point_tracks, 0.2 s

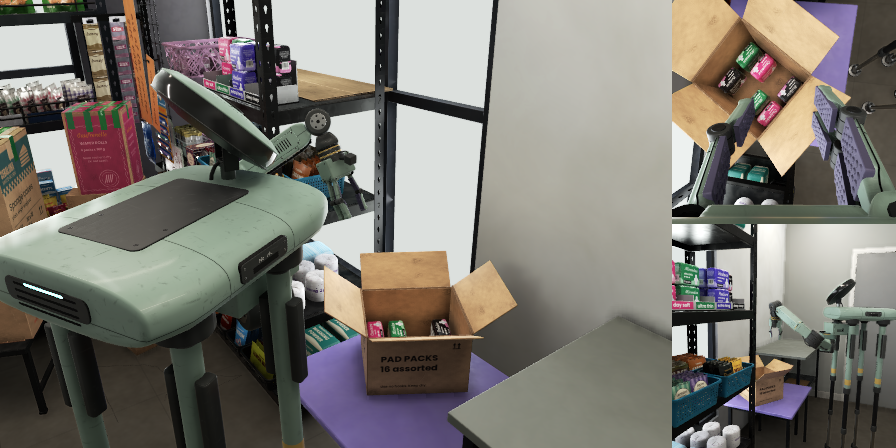R 45 -41 1481, 38 92 11, -74 37 -56, 56. Base. Camera 1641, -2 -92 -40
0: (335.0, 166.0, 1.469)
1: (362.1, 202.7, 1.502)
2: (341.5, 212.7, 1.460)
base: (0.000, 0.000, 0.000)

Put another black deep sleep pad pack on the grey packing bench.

0: (345.3, 177.0, 1.480)
1: (368.9, 215.9, 1.508)
2: (345.7, 223.9, 1.473)
